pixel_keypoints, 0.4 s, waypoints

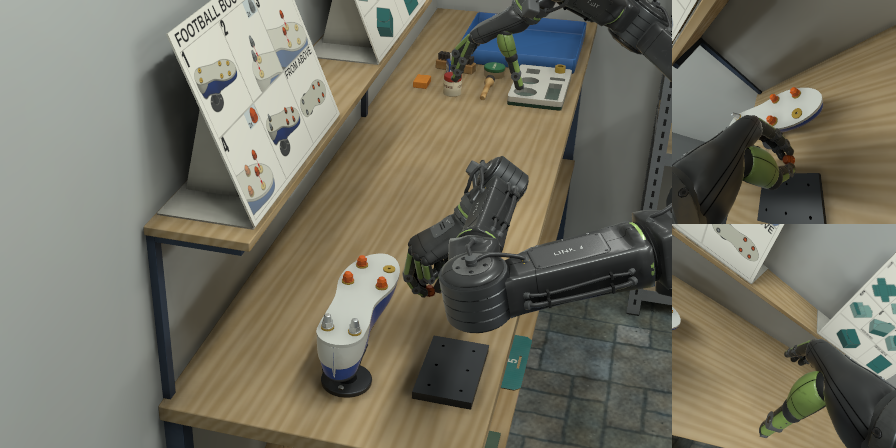R 274 -263 1900, 0 87 49, -92 -19 34, 96, tips 15 -12 123, 21 106 124, 4 106 125, -13 107 122, -28 104 102. L 156 103 1741, 0 87 49, 99 -6 10, 10, tips 15 -33 124, 23 -57 126, 6 -58 126, -10 -41 58, -22 -41 53. Base. Camera 1074, 0 -87 -49

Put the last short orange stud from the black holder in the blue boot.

R654187500 L585465496587557498577563494t501492497i500503499m500504499r500500500l500500500 B500500500
